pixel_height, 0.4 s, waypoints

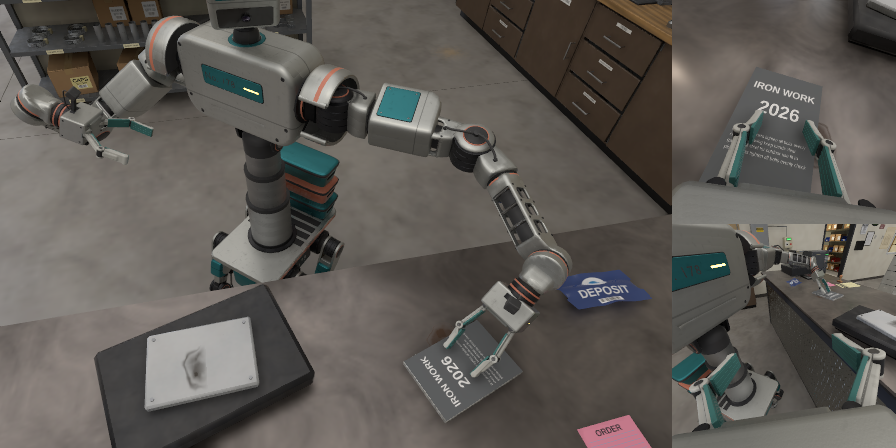R -484 716 925, 93 35 -13, -7 -18 -98, 144. L 311 914 455, -57 71 -41, -58 0 82, 70. Camera 947, 2 73 68, 100 -3 0

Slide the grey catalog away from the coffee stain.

R140145231500500500501 L432338026501507499499
